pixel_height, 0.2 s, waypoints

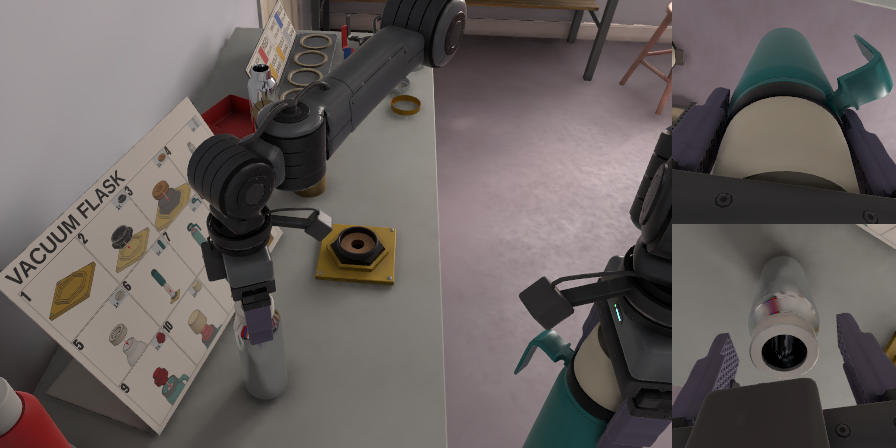R -107 559 446, 0 100 0, -31 0 95, 78. L 229 434 251, 0 100 0, 11 0 99, 79. Base. Camera 738, 0 68 73, 100 0 0

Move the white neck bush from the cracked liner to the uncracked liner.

R252306177500500500500 L606392306500499500493 B500500501
